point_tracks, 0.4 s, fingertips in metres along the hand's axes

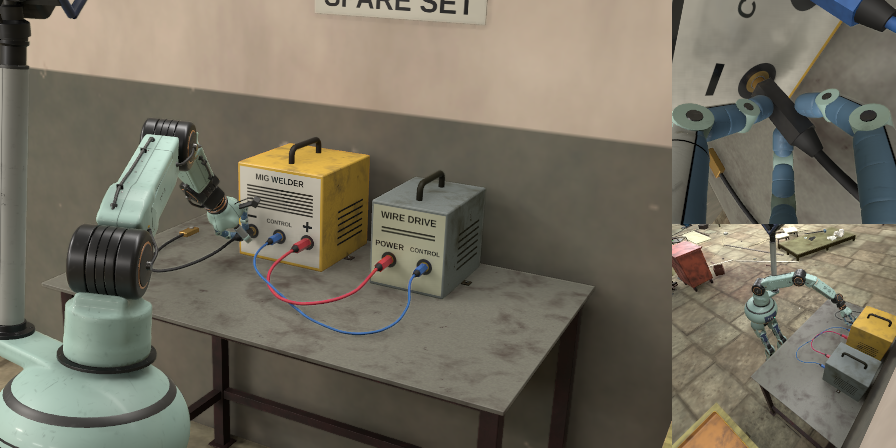R -249 25 2307, 32 48 81, -36 86 -37, 22, tips 0 -18 144, 17 9 145, -17 9 145. Camera 840, 2 -95 -32
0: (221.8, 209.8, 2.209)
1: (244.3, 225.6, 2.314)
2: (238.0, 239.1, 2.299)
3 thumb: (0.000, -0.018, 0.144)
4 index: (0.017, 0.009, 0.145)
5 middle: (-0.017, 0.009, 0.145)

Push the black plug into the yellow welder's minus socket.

0: (225.6, 209.2, 2.223)
1: (246.8, 226.6, 2.326)
2: (242.9, 235.2, 2.316)
3 thumb: (0.000, -0.002, 0.136)
4 index: (-0.018, -0.006, 0.120)
5 middle: (0.018, -0.006, 0.119)
